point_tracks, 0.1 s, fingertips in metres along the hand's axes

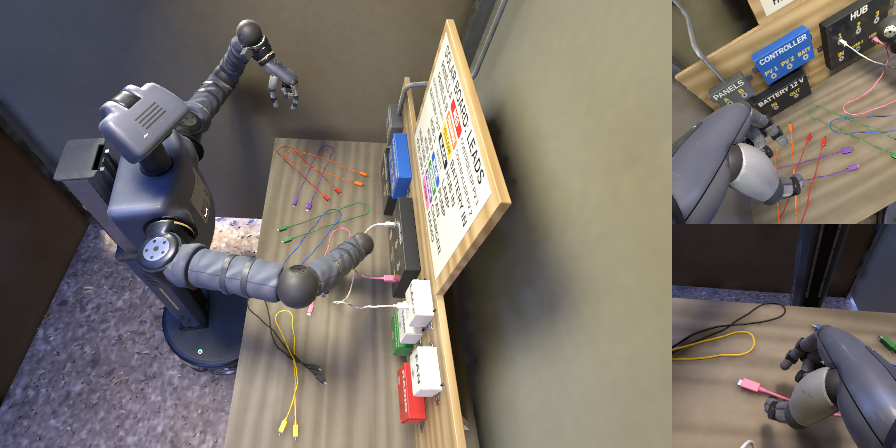R -65 210 1137, -19 88 43, -95 -27 14, 24, tips 15 20 125, 15 74 125, 6 43 74, -10 40 66, -21 39 60. L -165 -383 1159, -8 75 65, -99 -13 3, 24, tips 15 -20 125, 16 -74 126, 6 -44 74, -10 -41 66, -21 -39 60. Base. Camera 1116, 5 -56 -83
0: (320.8, 257.6, 1.085)
1: (321.0, 291.7, 1.134)
2: (307.8, 287.6, 1.140)
3 thumb: (0.015, 0.020, 0.125)
4 index: (0.015, 0.074, 0.125)
5 middle: (0.006, 0.043, 0.074)
6 ring: (-0.010, 0.040, 0.066)
7 little: (-0.021, 0.039, 0.060)
10: (283.2, 65.3, 1.081)
11: (277.0, 103.2, 1.160)
12: (290.6, 104.8, 1.159)
13 thumb: (0.015, -0.020, 0.125)
14 index: (0.016, -0.074, 0.126)
15 middle: (0.006, -0.044, 0.074)
16 ring: (-0.010, -0.041, 0.066)
17 little: (-0.021, -0.039, 0.060)
base: (0.000, 0.000, 0.000)

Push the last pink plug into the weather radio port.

0: (319.7, 261.1, 1.085)
1: (319.1, 294.8, 1.134)
2: (307.5, 291.1, 1.140)
3 thumb: (0.015, 0.025, 0.125)
4 index: (0.015, 0.069, 0.125)
5 middle: (0.006, 0.044, 0.074)
13 thumb: (0.015, -0.019, 0.125)
16 ring: (-0.010, -0.041, 0.065)
